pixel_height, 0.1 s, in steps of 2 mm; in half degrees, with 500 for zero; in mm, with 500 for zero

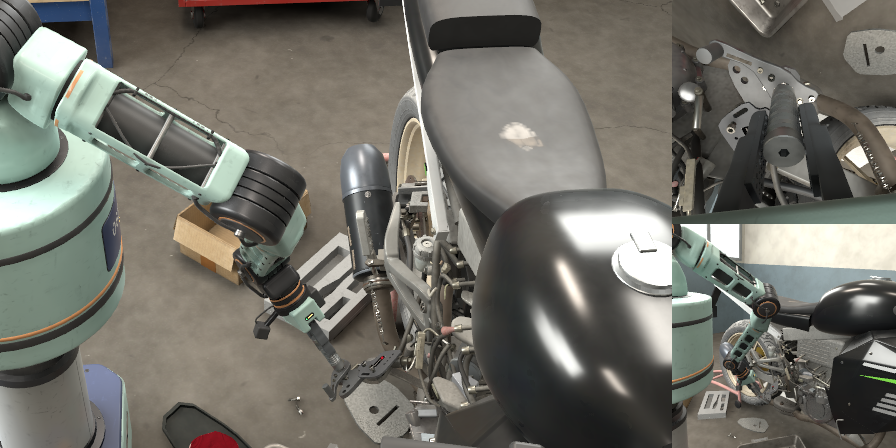R 41 1421 1250, 53 82 -21, -42 47 77, 23. Camera 1771, 2 66 75, 100 -4 0

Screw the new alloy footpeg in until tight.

R328352175540562483495
